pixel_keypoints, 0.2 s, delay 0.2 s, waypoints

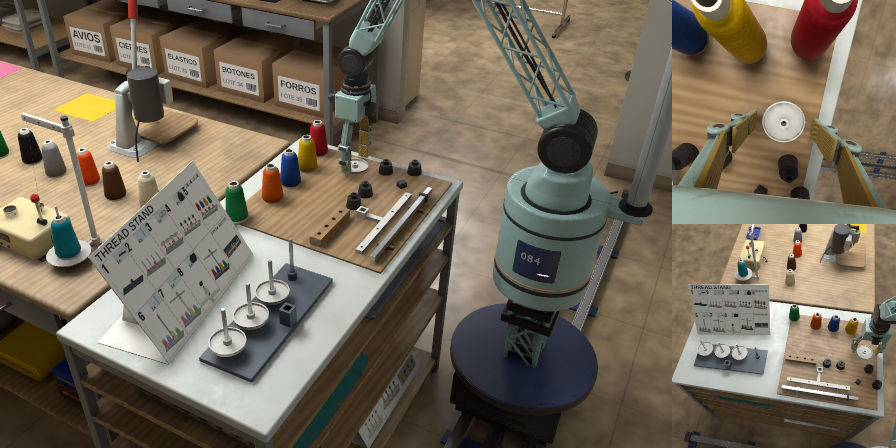R 61 -206 2205, 1 81 59, 49 -52 71, 106. Camera 1155, 0 -81 -58

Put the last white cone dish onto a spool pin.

R518355502509418502527391502
